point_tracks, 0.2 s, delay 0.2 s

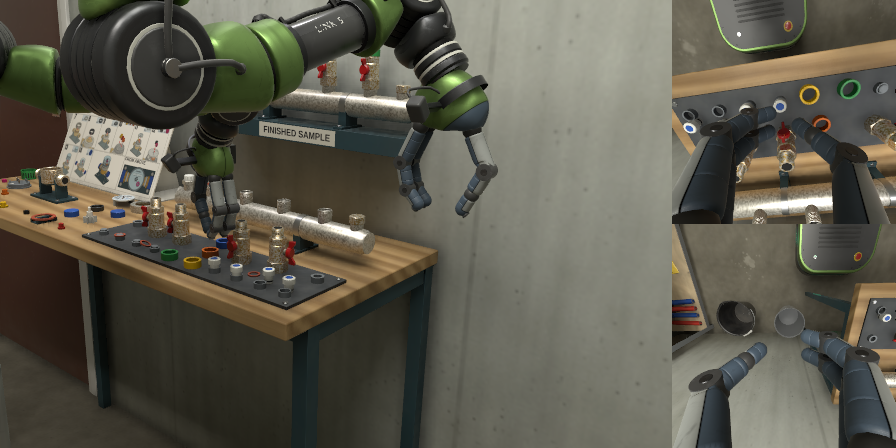R 129 -30 772, -4 96 27, -84 -18 51, 37, tips 0 -28 146, 12 27 147, -12 27 147. L -203 4 1044, -3 96 28, -63 -24 74, 17, tips 0 17 145, 12 -17 146, -12 -16 146. Base. Camera 375, 3 -96 -28
0: (449.4, 98.7, 0.740)
1: (462.9, 202.6, 0.758)
2: (419.5, 195.0, 0.787)
3: (0.000, -0.028, 0.146)
4: (0.012, 0.027, 0.147)
5: (-0.012, 0.027, 0.147)
10: (210.1, 153.0, 1.010)
11: (206.4, 222.6, 1.057)
12: (217.3, 228.0, 1.030)
13: (0.000, 0.017, 0.145)
14: (0.012, -0.017, 0.146)
15: (-0.012, -0.016, 0.146)
base: (0.000, 0.000, 0.000)

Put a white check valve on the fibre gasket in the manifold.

0: (449.6, 98.8, 0.740)
1: (463.1, 202.6, 0.758)
2: (419.7, 195.1, 0.788)
4: (0.012, 0.026, 0.147)
5: (-0.012, 0.026, 0.147)
10: (210.6, 159.4, 1.009)
11: (207.0, 229.0, 1.055)
12: (218.0, 234.4, 1.028)
